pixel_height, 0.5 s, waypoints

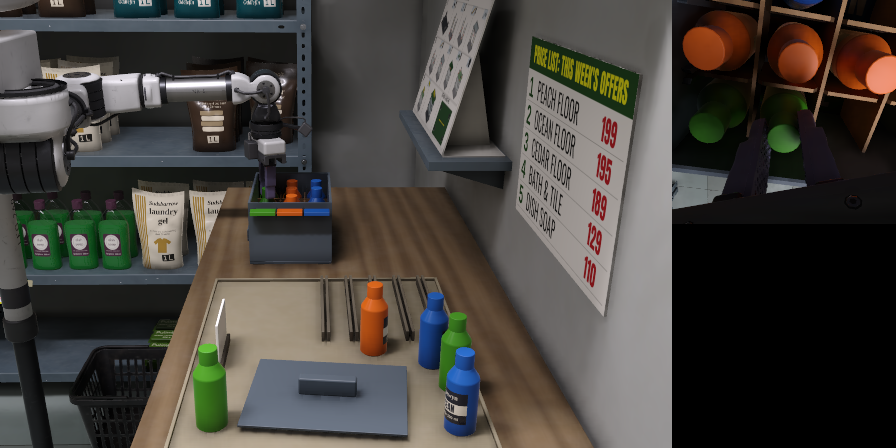R -143 471 1495, 0 100 0, 40 0 -91, 23. Base. Camera 587, 0 34 94, 100 -1 0

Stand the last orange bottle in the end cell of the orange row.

R267188120500501500511 B500500500
